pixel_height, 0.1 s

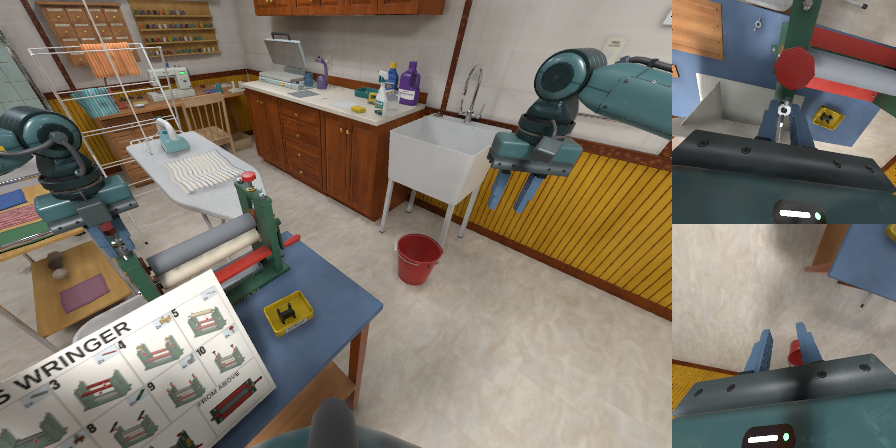R 316 270 405, -1 100 0, -97 -1 26, 34. L -397 330 352, -1 100 0, 72 1 70, 17. Base. Camera 623, 0 62 79, 100 0 0

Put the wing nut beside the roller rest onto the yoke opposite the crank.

R505202353 L120247290500500499493 B500500500
